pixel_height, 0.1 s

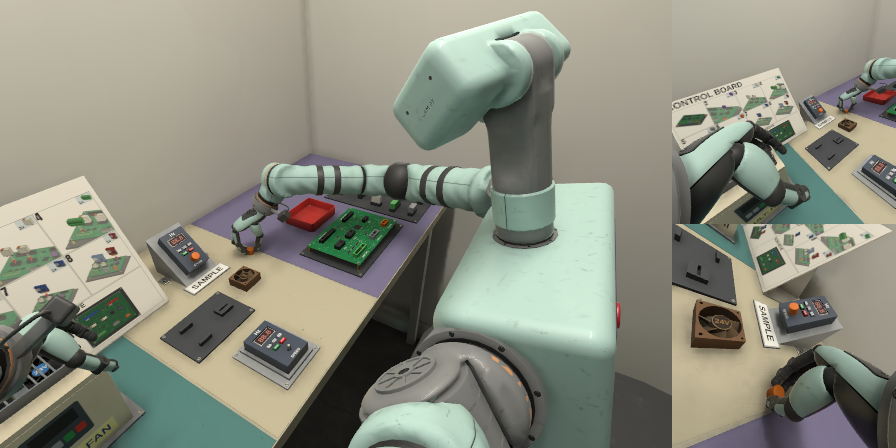R -228 549 740, 0 100 0, -99 0 -15, 11, tips 13 25 104, 20 48 105, 5 50 105. L -283 347 277, 35 85 39, 74 0 -67, 32, tips 13 -9 104, 13 -70 105, 5 -37 62. Base. Camera 564, -1 54 84, 100 2 0

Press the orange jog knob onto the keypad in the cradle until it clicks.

R249248015500500500489t501508498i499496498m500497499 L097348218500500500499t500500500i500500499m500500500 B500500500
